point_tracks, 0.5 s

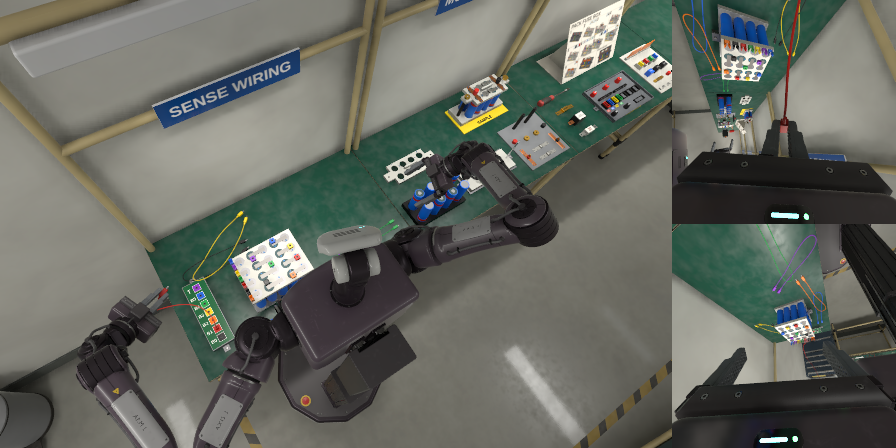R 252 -117 1302, -70 42 58, 21 89 -40, 110. L -464 189 1063, 28 -47 84, -79 -61 -7, 11. Base. Camera 1560, 7 -42 -91
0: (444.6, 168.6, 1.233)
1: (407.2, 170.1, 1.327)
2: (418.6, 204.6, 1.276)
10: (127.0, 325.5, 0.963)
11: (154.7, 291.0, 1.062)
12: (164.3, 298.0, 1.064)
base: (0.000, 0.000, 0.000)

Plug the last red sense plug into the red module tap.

0: (444.6, 168.7, 1.233)
1: (407.2, 170.1, 1.327)
2: (418.6, 204.6, 1.276)
10: (158.4, 320.3, 1.096)
11: (184.3, 303.1, 1.210)
12: (189.1, 307.4, 1.208)
